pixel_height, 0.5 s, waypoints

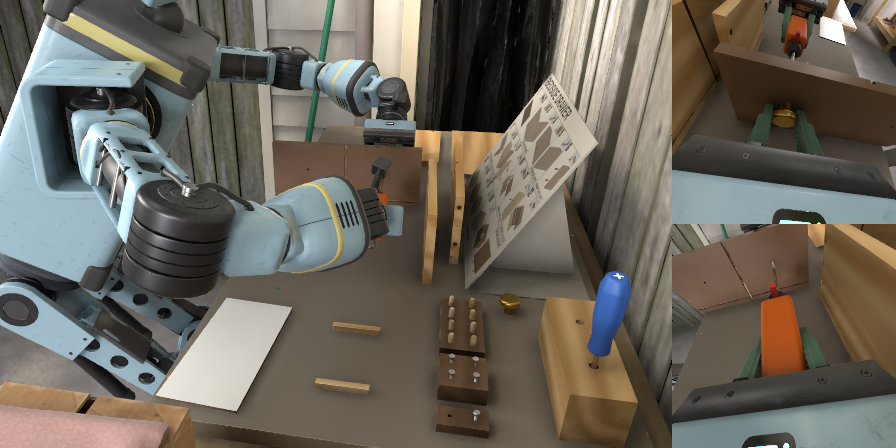R 65 464 904, 15 47 87, 98 0 -17, 42. L 103 455 1122, -14 50 -85, -99 0 16, 30. Base. Camera 551, 0 46 89, 100 0 0

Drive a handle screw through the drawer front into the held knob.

R372218089501500500490 L384169096500500500470 B500500500
